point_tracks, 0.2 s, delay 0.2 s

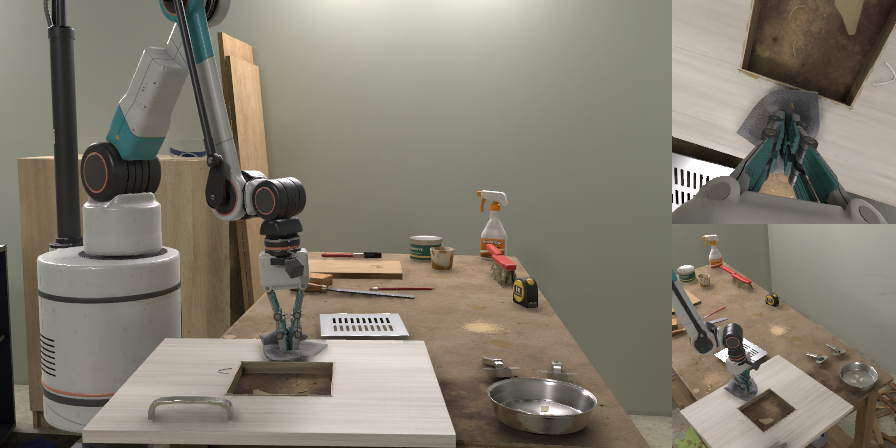R -84 205 1311, 6 99 12, -100 7 -6, 7. Camera 414, 0 -99 -13
0: (283.5, 271.8, 1.297)
1: (295.9, 337.0, 1.312)
2: (280.7, 338.2, 1.310)

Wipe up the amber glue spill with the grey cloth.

0: (285.2, 272.3, 1.299)
1: (297.6, 337.4, 1.314)
2: (282.5, 338.6, 1.313)
